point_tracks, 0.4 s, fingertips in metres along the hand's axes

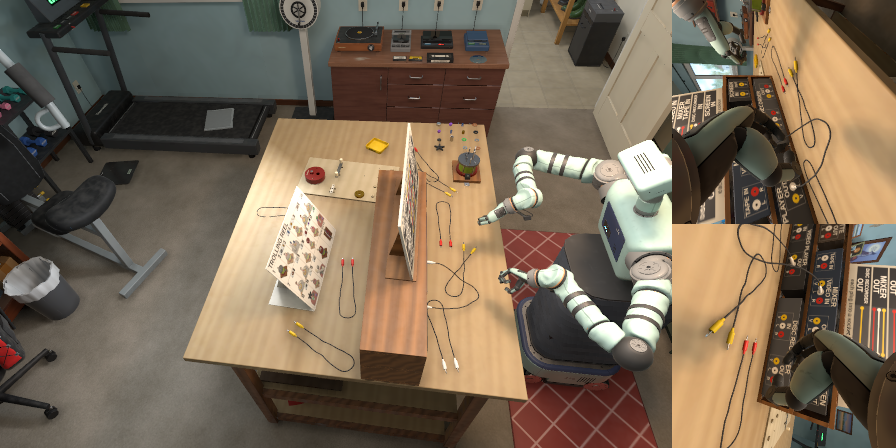R 598 -19 1636, -32 12 94, -82 47 -34, 10, tips 15 24 90, 15 56 91, 5 37 62. L 604 228 1454, -56 67 49, 30 71 -63, 9, tips 14 -24 90, 15 -55 92, 5 -36 62. Base. Camera 1413, -6 -65 -76
0: (501.7, 214.2, 1.524)
1: (483.5, 216.7, 1.642)
2: (478.4, 220.1, 1.631)
3 thumb: (0.015, 0.024, 0.090)
4 index: (0.015, 0.056, 0.091)
5 middle: (0.005, 0.037, 0.062)
10: (527.1, 265.4, 1.395)
11: (503.2, 289.1, 1.444)
12: (498.7, 282.5, 1.463)
13 thumb: (0.014, -0.024, 0.090)
14 index: (0.015, -0.055, 0.092)
15 middle: (0.005, -0.036, 0.062)
base: (0.000, 0.000, 0.000)

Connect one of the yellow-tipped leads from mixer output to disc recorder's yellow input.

0: (491.1, 224.2, 1.523)
1: (479.0, 225.5, 1.644)
2: (472.5, 227.5, 1.639)
3 thumb: (0.015, 0.023, 0.090)
10: (527.1, 265.5, 1.395)
11: (503.2, 289.2, 1.444)
12: (498.7, 282.5, 1.463)
13 thumb: (0.015, -0.024, 0.090)
15 middle: (0.005, -0.037, 0.062)
